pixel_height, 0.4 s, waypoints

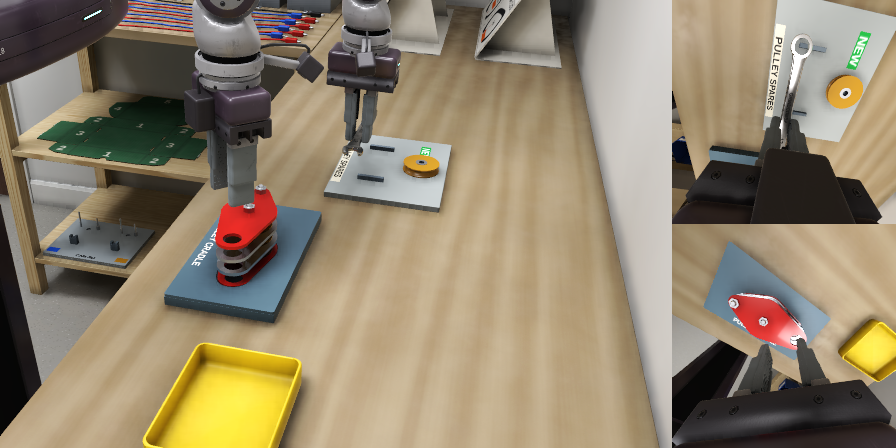R -102 388 717, -2 100 -1, 54 0 -84, 36. L 51 432 980, -2 100 0, 97 2 -22, 13. Base. Camera 517, 2 52 86, 100 -4 0

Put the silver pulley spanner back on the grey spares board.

R244176120501501499500 L376134069501499500487 B500500500
